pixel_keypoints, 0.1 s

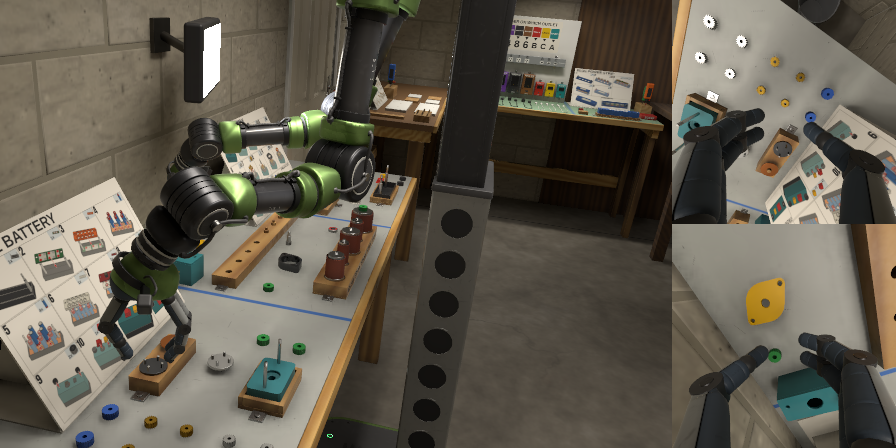R -381 -7 1486, -8 93 37, 85 26 -47, 33, tips 0 -26 145, 12 24 147, -12 25 147. L -270 180 855, -7 93 36, -98 0 -20, 43, tips 0 30 145, 12 -29 146, -12 -29 147. Base. Camera 648, 8 -93 -36

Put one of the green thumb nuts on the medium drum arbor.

R349425501341489502358498499t500500500i500500500m500500500 L312571501291684500339681501i500500500m500501500 B524529499
